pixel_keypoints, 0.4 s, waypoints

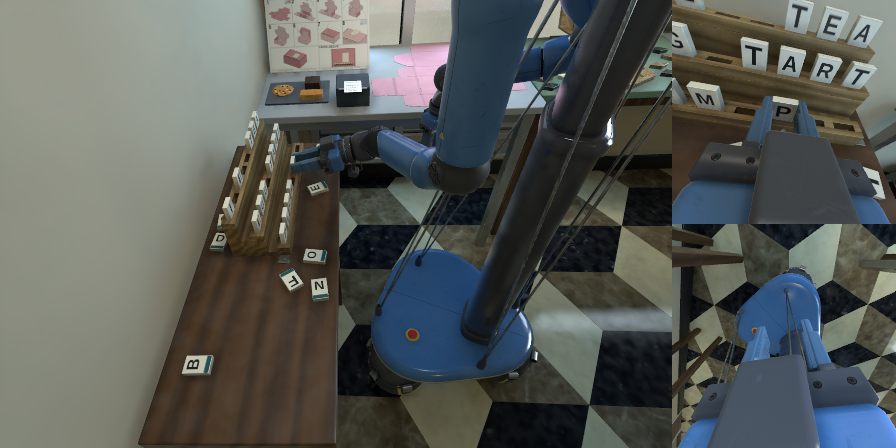R 294 -238 1135, -2 66 75, 81 -43 40, 44. L -102 -160 959, -95 20 23, 1 -74 68, 31. Base. Camera 1489, -5 -68 -73

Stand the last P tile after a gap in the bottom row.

R602333500 L504391501461397506460420495 B500500500
